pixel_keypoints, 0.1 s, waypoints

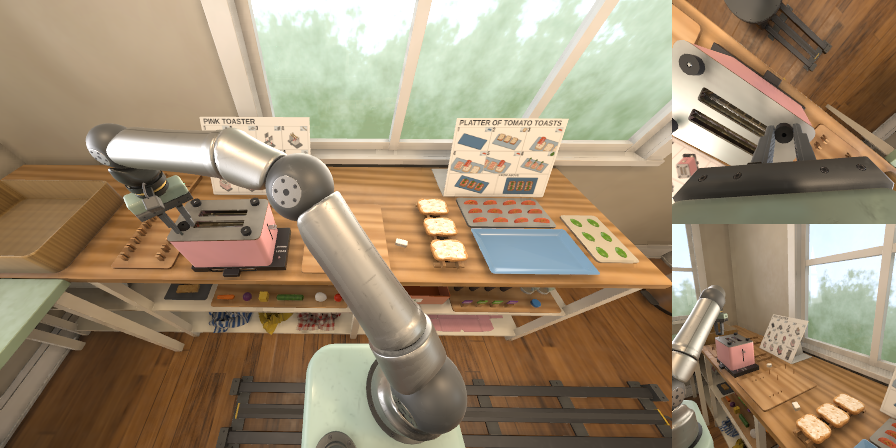R -395 2 578, 1 64 77, -74 52 -42, 25. Base. Camera 1481, 0 -64 -77

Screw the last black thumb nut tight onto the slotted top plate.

R309450505346496503333509506 B500500500
